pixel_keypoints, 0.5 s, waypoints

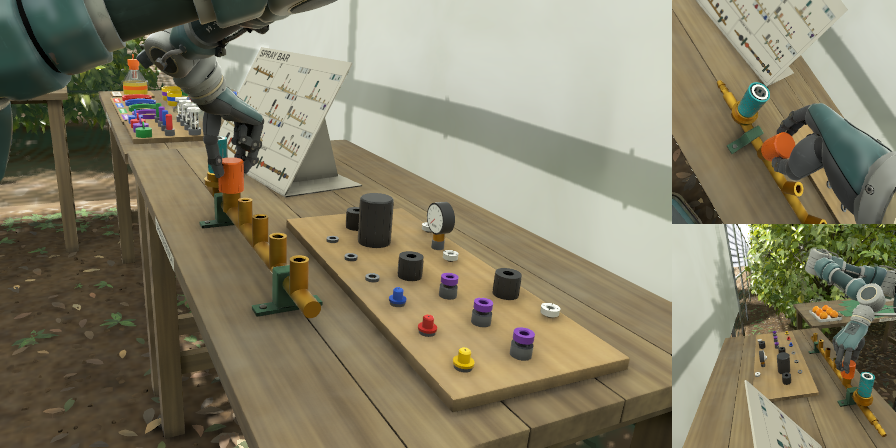R -174 -96 975, -5 94 34, 62 -24 75, 35, tips 12 21 124, 24 70 125, 7 72 126, -10 43 56, -22 42 51. Base. Camera 369, 4 -94 -34

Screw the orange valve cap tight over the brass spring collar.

R394283492376399484411389500t502488500i499513500m500511500r500496504l501498505 B500500500
